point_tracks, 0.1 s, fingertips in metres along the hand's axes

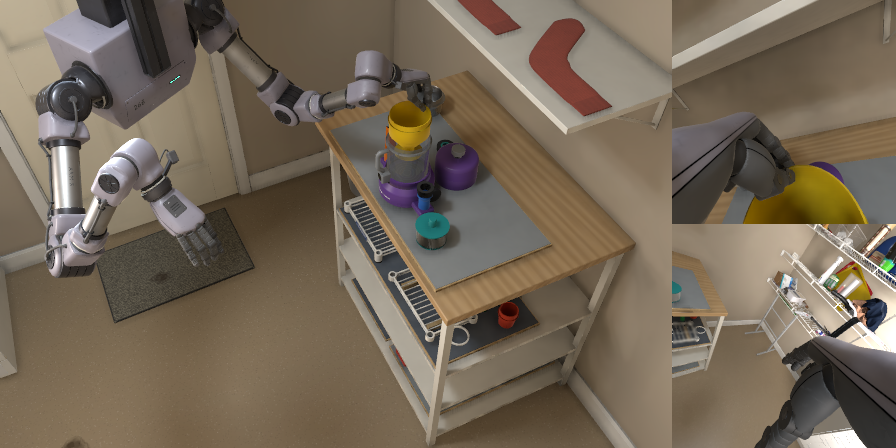R -302 35 1450, 5 66 75, 80 42 -42, 96, tips 15 -12 123, 26 105 124, 5 106 125, -16 106 122, -40 102 103. L 242 -322 1812, 37 68 63, -70 65 -29, 0, tips 15 -39 123, 21 -50 125, 5 -50 124, -12 -43 56, -28 -40 51. Base. Camera 1464, -4 -66 -75
0: (184.1, 201.6, 1.360)
1: (177.1, 228.0, 1.474)
2: (215.4, 251.0, 1.426)
3 thumb: (0.015, -0.012, 0.123)
4 index: (0.026, 0.105, 0.124)
5 middle: (0.005, 0.106, 0.125)
6 ring: (-0.016, 0.106, 0.122)
7 little: (-0.040, 0.102, 0.103)
10: (410.7, 67.6, 1.736)
11: (421.6, 106.5, 1.809)
12: (426.5, 102.1, 1.815)
13 thumb: (0.015, -0.039, 0.123)
14 index: (0.021, -0.050, 0.125)
15 middle: (0.005, -0.050, 0.124)
16 ring: (-0.012, -0.043, 0.056)
17 little: (-0.028, -0.040, 0.051)
base: (0.000, 0.000, 0.000)

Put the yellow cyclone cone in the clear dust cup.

0: (184.2, 201.6, 1.360)
1: (177.2, 228.0, 1.474)
2: (215.6, 251.0, 1.425)
10: (410.5, 71.4, 1.746)
11: (421.3, 110.0, 1.818)
12: (426.2, 105.6, 1.824)
13 thumb: (0.022, -0.065, 0.111)
14 index: (0.020, -0.036, 0.118)
15 middle: (0.005, -0.040, 0.119)
16 ring: (-0.012, -0.042, 0.056)
